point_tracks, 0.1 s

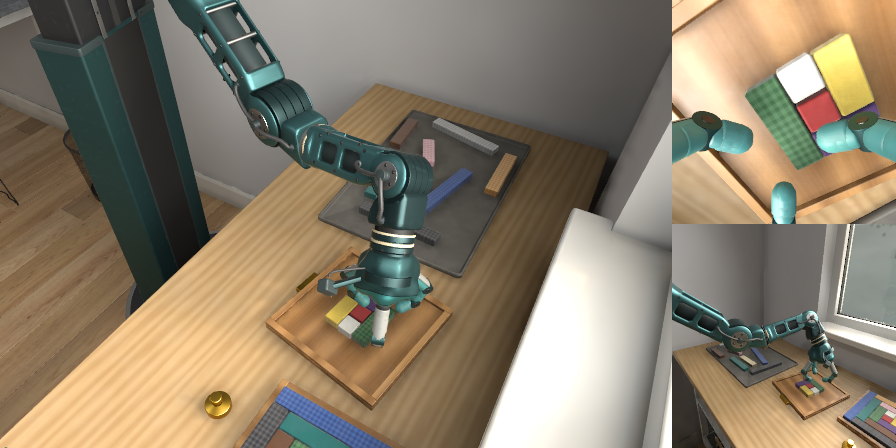R 71 145 807, -2 68 74, 18 -72 67, 49, tips 0 -32 137, 29 17 137, -28 16 136. Base. Camera 1473, 0 -71 -70
0: (387.3, 268.8, 0.719)
1: (377.4, 334.5, 0.784)
2: (382.7, 297.5, 0.830)
3: (0.000, -0.032, 0.137)
4: (0.029, 0.017, 0.137)
5: (-0.028, 0.016, 0.136)
base: (0.000, 0.000, 0.000)

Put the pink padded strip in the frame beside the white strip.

0: (385.1, 244.2, 0.736)
1: (383.5, 315.5, 0.791)
2: (384.4, 281.9, 0.842)
4: (0.029, 0.016, 0.137)
5: (-0.028, 0.017, 0.136)
